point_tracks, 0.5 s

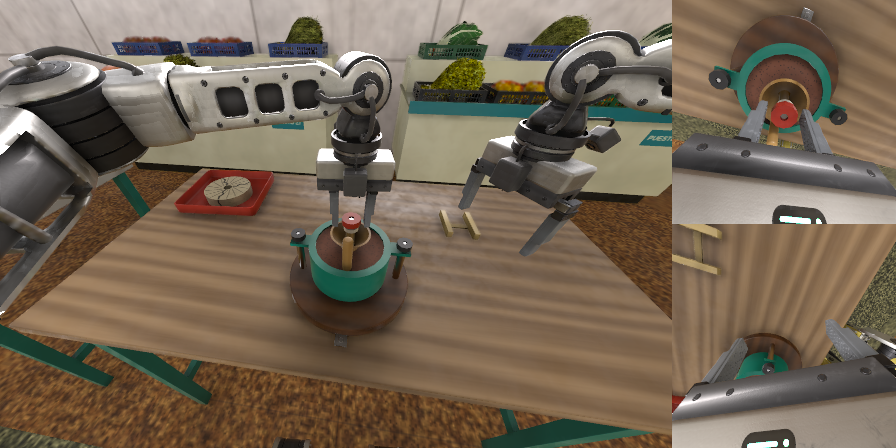R 261 -3 368, 0 75 66, 37 61 -70, 110. L 27 -9 405, 0 75 66, 100 2 -2, 46. Base. Head 3 41. Camera 438, 0 -75 -66
0: (537.0, 151.2, 0.289)
1: (463.0, 200.0, 0.414)
2: (532.4, 248.9, 0.323)
10: (354.1, 154.5, 0.326)
11: (368.4, 218.3, 0.404)
12: (332.0, 217.4, 0.406)
base: (0.000, 0.000, 0.000)
head: (0.061, 0.719)

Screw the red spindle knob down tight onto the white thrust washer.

10: (353.8, 154.6, 0.326)
11: (357.6, 208.2, 0.427)
12: (341.9, 228.7, 0.383)
